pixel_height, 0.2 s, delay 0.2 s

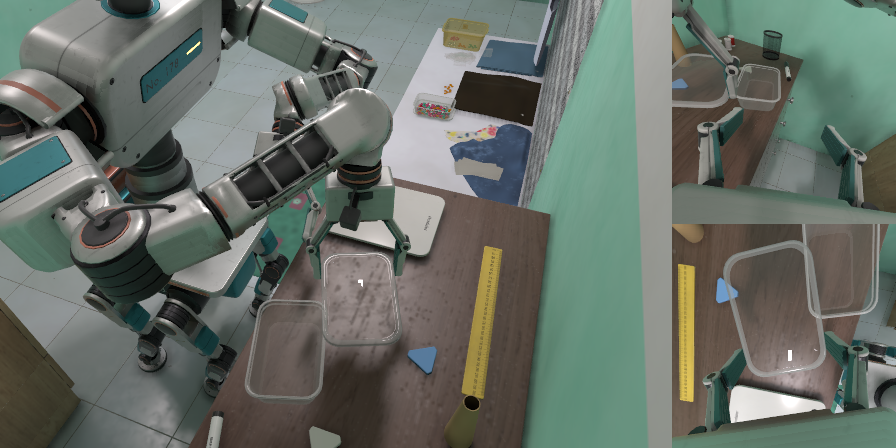R 24 660 516, 0 98 -17, -100 -1 -4, 119. L -128 651 593, -16 43 -89, -98 0 18, 122. Camera 751, -1 73 68, 100 2 0

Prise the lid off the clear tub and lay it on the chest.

R369267030500496499489 L267229102501501500500
